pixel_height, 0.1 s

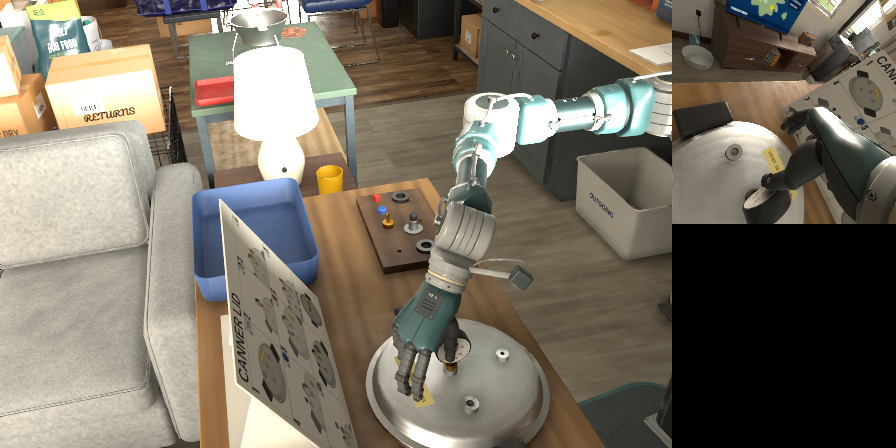R 99 729 652, 1 100 0, -66 0 -76, 77, tips 20 0 124, 24 92 125, 6 92 126, -10 40 66, -21 39 60. Base. Camera 829, -3 57 82, 100 6 0

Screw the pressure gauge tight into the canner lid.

R422358100500495500497t496503500i500500500m500500500r500500500l500500499 B500500500
